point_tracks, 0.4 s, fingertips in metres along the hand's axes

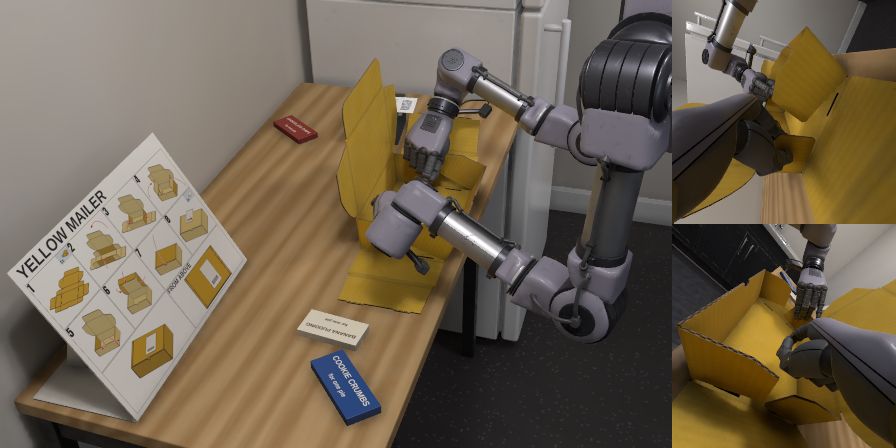R 185 -89 1718, -15 85 50, -43 40 -81, 0, tips 33 78 95, 25 95 126, 5 40 64, -11 37 59, -27 36 55. L 90 20 1568, -34 36 87, -51 70 -50, 0, tips 12 -36 123, 20 -48 125, 5 -49 124, -11 -50 122, -36 -83 111. Base. Camera 1809, -7 -82 -57
0: (437.1, 126.7, 1.658)
1: (426.4, 178.0, 1.726)
2: (423.1, 181.5, 1.710)
3 thumb: (0.033, 0.078, 0.095)
4 index: (0.025, 0.095, 0.126)
5 middle: (0.005, 0.040, 0.064)
6 ring: (-0.011, 0.037, 0.059)
7 little: (-0.027, 0.036, 0.055)
10: (409.9, 209.4, 1.464)
11: (380.6, 237.2, 1.563)
12: (385.7, 229.6, 1.573)
13 thumb: (0.012, -0.036, 0.123)
14 index: (0.020, -0.048, 0.125)
15 middle: (0.005, -0.049, 0.124)
16 ring: (-0.011, -0.050, 0.122)
17 little: (-0.036, -0.083, 0.111)
base: (0.000, 0.000, 0.000)

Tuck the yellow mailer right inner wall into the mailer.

0: (473.0, 114.9, 1.626)
1: (447.5, 163.9, 1.694)
2: (443.2, 165.8, 1.678)
3 thumb: (0.034, 0.079, 0.094)
4 index: (0.027, 0.110, 0.122)
5 middle: (0.005, 0.041, 0.064)
6 ring: (-0.011, 0.038, 0.059)
10: (409.5, 214.1, 1.471)
11: (381.3, 241.9, 1.571)
12: (386.4, 234.2, 1.580)
13 thumb: (0.025, -0.075, 0.101)
14 index: (0.019, -0.027, 0.114)
15 middle: (0.005, -0.042, 0.120)
16 ring: (-0.010, -0.041, 0.118)
17 little: (-0.037, -0.086, 0.109)
